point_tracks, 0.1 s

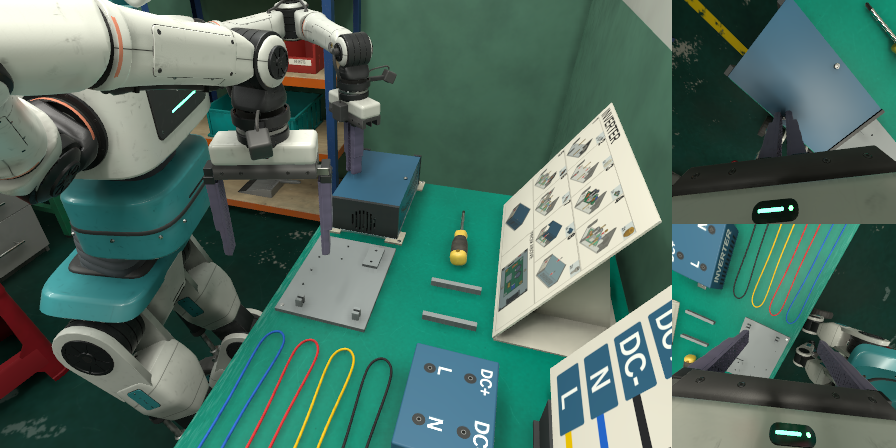R -84 29 649, 3 82 57, -100 1 4, 128. L 41 -132 1039, 3 82 57, 54 47 -69, 8. Base. Camera 579, -3 -82 -57
0: (266.9, 168.8, 0.580)
1: (327.8, 242.6, 0.646)
2: (225.5, 243.1, 0.652)
10: (352.6, 115.8, 0.970)
11: (356.3, 167.9, 1.029)
12: (349.4, 163.2, 1.049)
base: (0.000, 0.000, 0.000)

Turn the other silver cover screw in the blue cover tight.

10: (353.0, 115.7, 0.970)
11: (353.4, 167.5, 1.031)
12: (352.1, 163.5, 1.047)
